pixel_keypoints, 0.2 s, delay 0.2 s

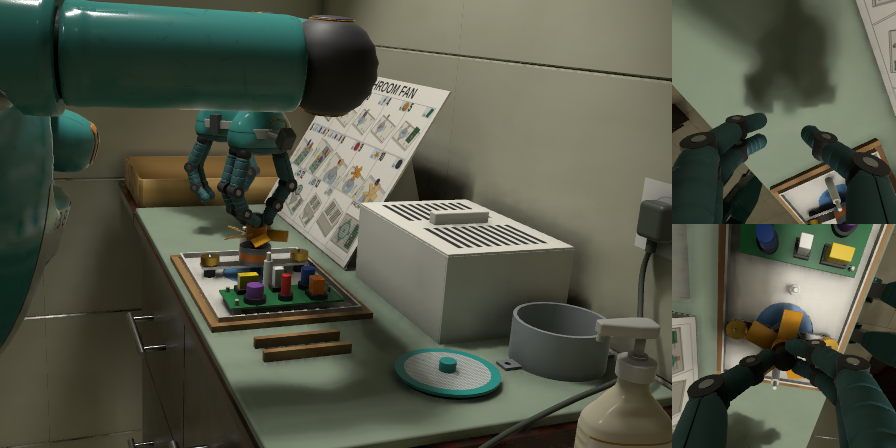R -108 -12 1059, -6 97 25, -82 9 -57, 11, tips 0 -16 145, 12 9 145, -12 14 146. L -186 -50 1258, -6 97 25, 97 11 -21, 33, tips 0 26 146, 12 -25 147, -12 -25 147. Base. Camera 362, 6 -97 -25

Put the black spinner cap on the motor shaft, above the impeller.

R425356501434485503409488499t500495500i500504500m500504500 L389343500403456500370450501t500500500i500500500m500500500
